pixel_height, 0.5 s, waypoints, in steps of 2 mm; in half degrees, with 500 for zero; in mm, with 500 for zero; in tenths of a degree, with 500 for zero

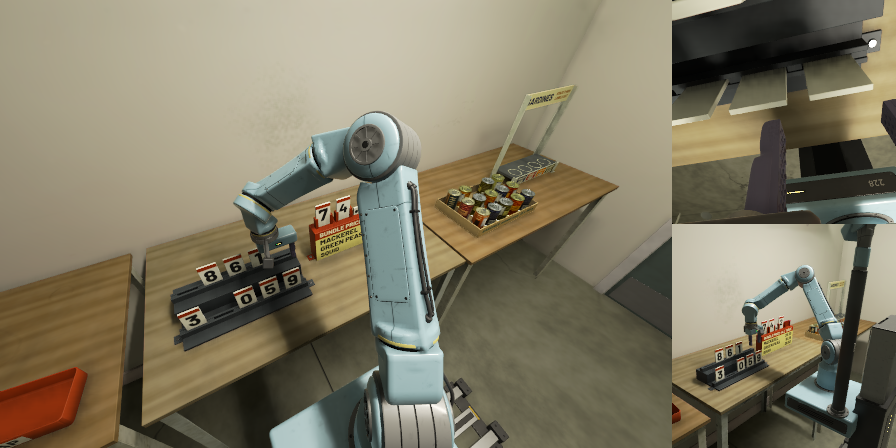R -179 550 473, 2 100 -4, 88 0 47, 57. Base. Camera 1520, 0 66 75, 100 0 0

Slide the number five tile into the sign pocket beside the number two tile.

R255276471499500499500 B500500500
